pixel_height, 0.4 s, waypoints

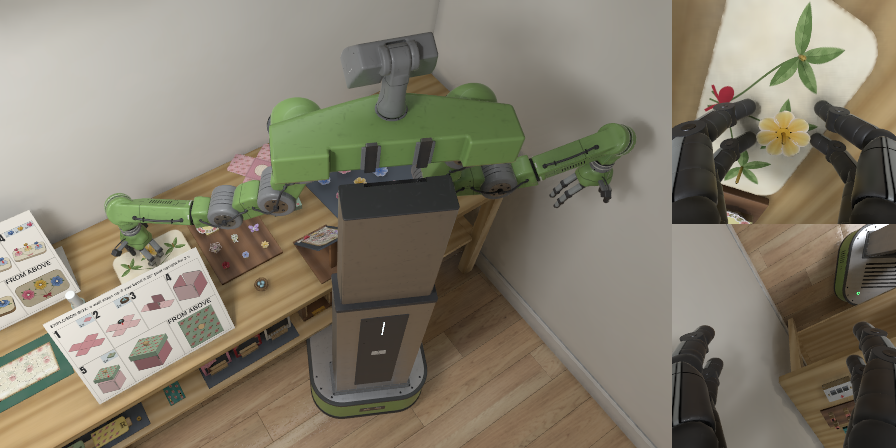R 718 1348 962, 1 100 0, -99 1 -12, 126, tips 18 -74 147, 18 74 147, -18 74 147, -18 -74 147. L -598 1569 894, 0 100 0, -85 0 52, 54, tips 18 36 147, 18 -34 146, -18 -36 146, -18 36 146. Base. Camera 1602, 0 84 54, 100 0 0

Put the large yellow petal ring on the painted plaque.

R579196253500500500500m500500500 L145253033500500500512t500505500i500493500m500495500r500505500 B500500500
